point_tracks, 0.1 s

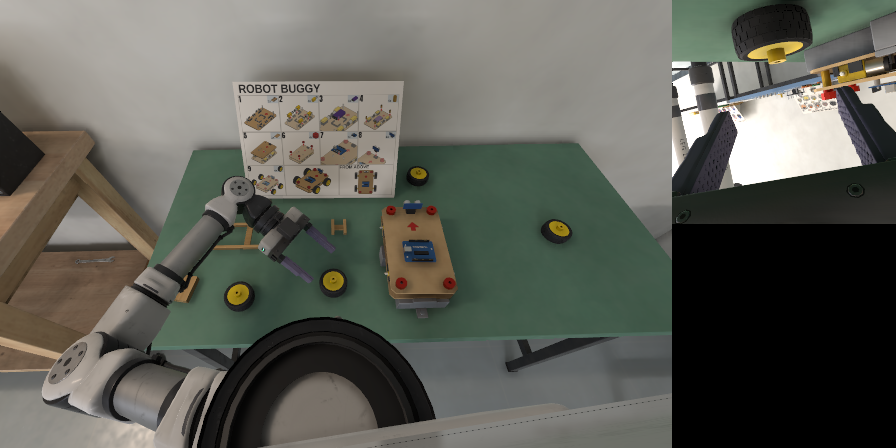R -37 82 623, 77 64 6, 53 -68 50, 76. Base. Head -7 54. Camera 634, 0 -58 -81
0: (274.7, 225.6, 0.616)
1: (304.9, 278.2, 0.600)
2: (329.8, 245.1, 0.647)
base: (0.000, 0.000, 0.000)
head: (-0.128, 0.948)

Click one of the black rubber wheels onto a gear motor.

0: (277.3, 230.8, 0.629)
1: (307.0, 282.4, 0.612)
2: (331.2, 249.8, 0.660)
